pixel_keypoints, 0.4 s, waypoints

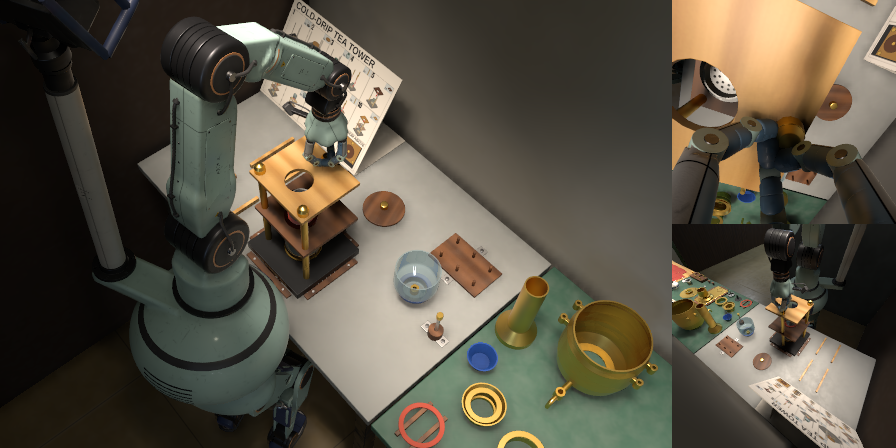R -21 -145 1576, -1 56 83, 84 -44 30, 11, tips 0 -14 145, -13 6 131, -8 -10 138. Base. Camera 2256, 1 -56 -83

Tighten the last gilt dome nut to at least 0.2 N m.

R489346501486403502493398500t500520491i503489503m519504494 B500500500
